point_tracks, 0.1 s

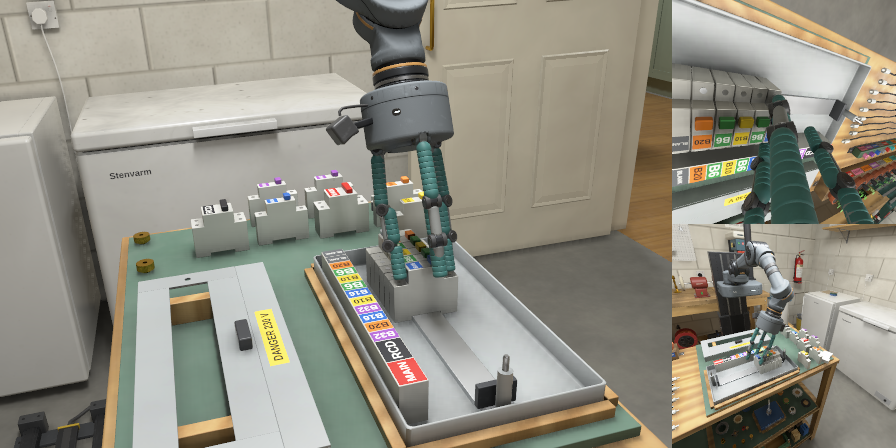R 105 45 728, 15 99 -1, 94 -14 -32, 53. Base. Camera 428, -5 -92 -40
0: (411.7, 158.4, 0.730)
1: (396.3, 266.6, 0.740)
2: (459.1, 258.8, 0.716)
base: (0.000, 0.000, 0.000)

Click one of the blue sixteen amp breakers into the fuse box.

0: (412.6, 167.0, 0.733)
1: (401.2, 274.1, 0.741)
2: (455.3, 267.7, 0.721)
